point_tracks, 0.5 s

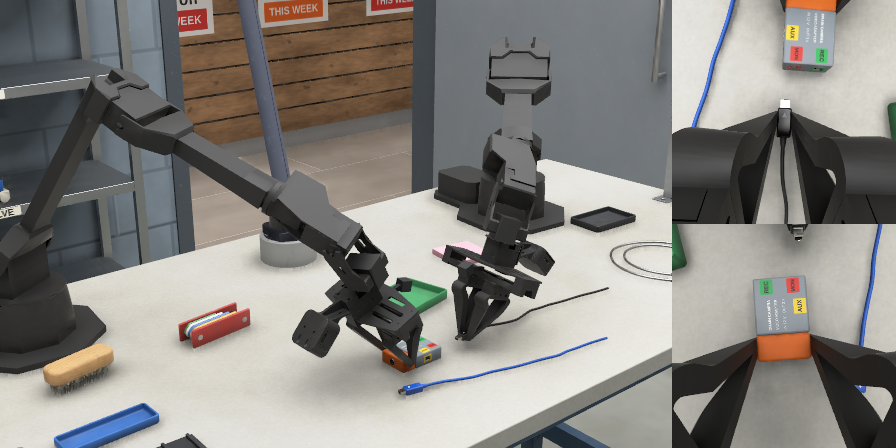R 82 175 1224, 36 77 53, 59 25 -77, 44. L 185 150 1273, -29 95 13, -60 -29 74, 11. Camera 594, -2 -94 -33
0: (365.1, 288.6, 1.161)
1: (380.9, 345.2, 1.249)
2: (411.5, 362.3, 1.200)
10: (494.7, 249.1, 1.258)
11: (459.5, 325.9, 1.285)
12: (475.5, 334.3, 1.262)

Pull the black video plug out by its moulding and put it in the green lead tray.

0: (364.7, 288.9, 1.160)
1: (375.5, 342.8, 1.257)
2: (416.3, 366.1, 1.191)
10: (466.5, 211.8, 1.295)
11: (434.6, 287.3, 1.323)
12: (443.0, 292.5, 1.306)
